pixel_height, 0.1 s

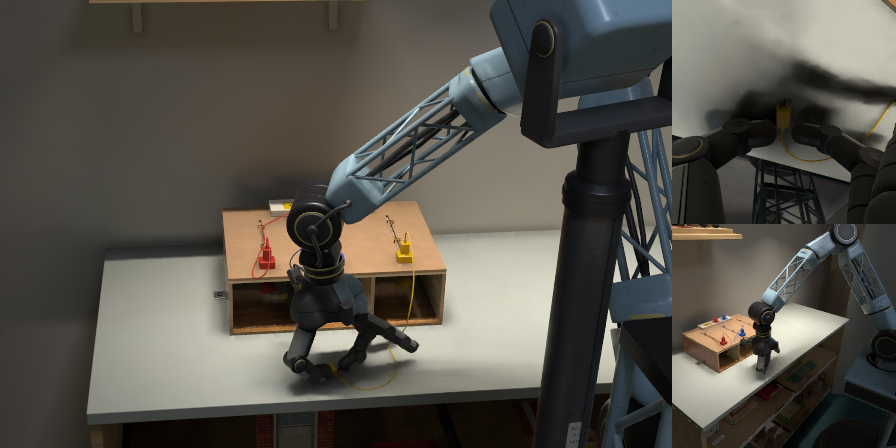R 23 977 1403, 12 99 1, 85 -11 52, 14, tips 0 -20 157, 30 123 159, 0 18 160, -30 125 157. Base. Camera 985, 1 45 89, 100 -2 0

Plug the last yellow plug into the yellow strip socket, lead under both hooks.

R334370009500500500496t500503500i500502498m500497500r500500501 B500500500
